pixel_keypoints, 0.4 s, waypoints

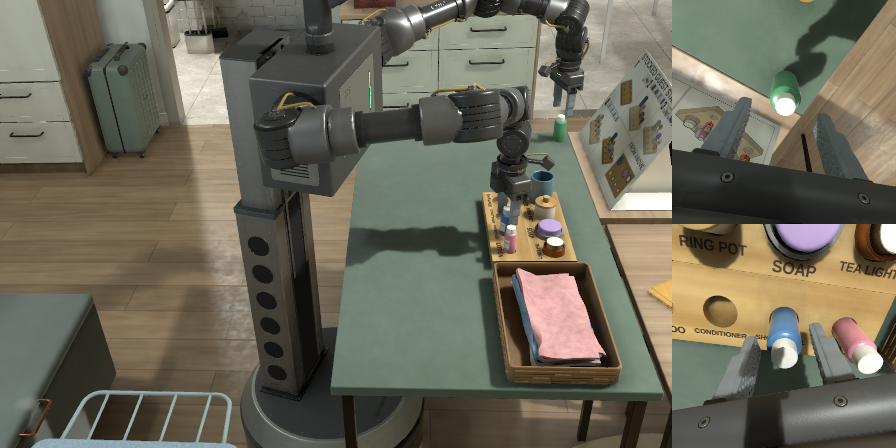R 410 -23 1775, 6 83 56, 29 52 -80, 48. L 660 -339 2162, 6 82 56, -23 -54 81, 61. Base. Camera 1081, -6 -83 -56

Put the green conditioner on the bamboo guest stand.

R673396486662451488677474484 L728278506717329504729344507 B500500499
